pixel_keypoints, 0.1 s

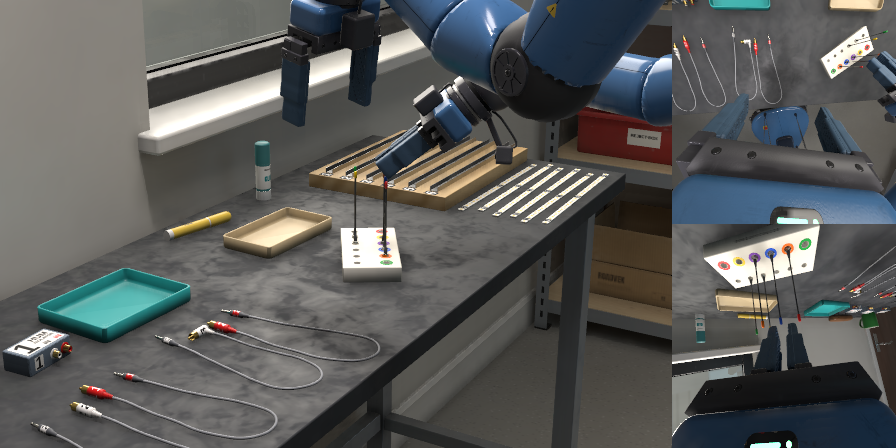R 71 -83 1531, -78 59 22, -2 33 -94, 14. L -9 -137 1267, -8 88 48, 71 -28 65, 94. Camera 582, 0 -94 -33

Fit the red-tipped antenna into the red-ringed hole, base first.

R622316489550392489552403489 L500164500
